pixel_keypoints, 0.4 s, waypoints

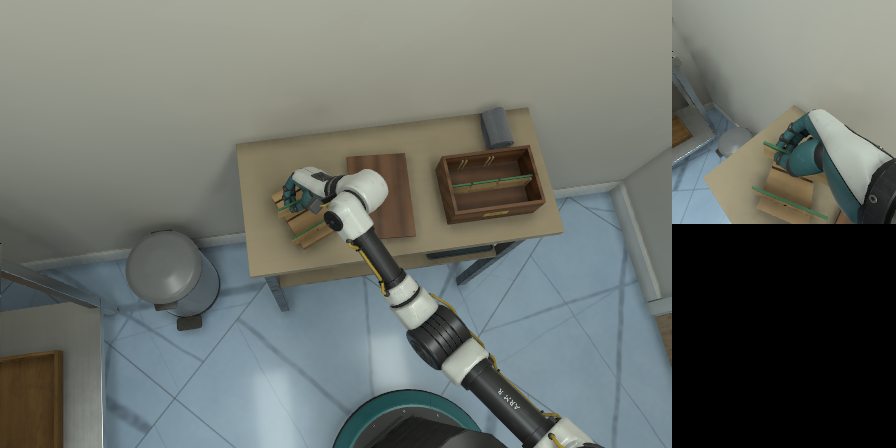R -98 -43 1169, -44 51 74, -53 -81 24, 0, tips 16 40 124, 21 55 124, 4 55 122, -10 40 66, -21 39 60. Base. Camera 2083, 3 -30 -95

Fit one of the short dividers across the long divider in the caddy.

R546415501515452506514444505t501507498i500496498m500497498r500500500l500500500 B500500500
